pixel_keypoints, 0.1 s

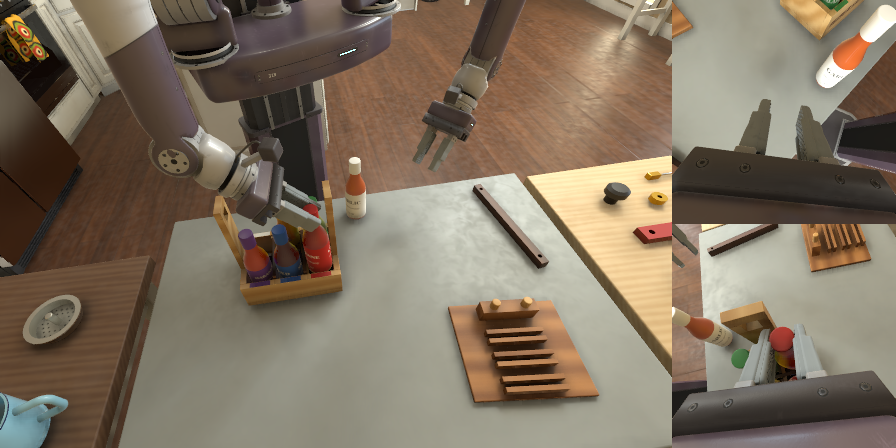R -43 -14 562, 76 40 51, 4 75 -66, 25. L 203 -139 738, -43 86 28, -69 -51 51, 32. Base. Camera 614, -7 -65 -75

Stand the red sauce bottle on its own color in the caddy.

R416456540476490529476513542 L617330500 B500500500
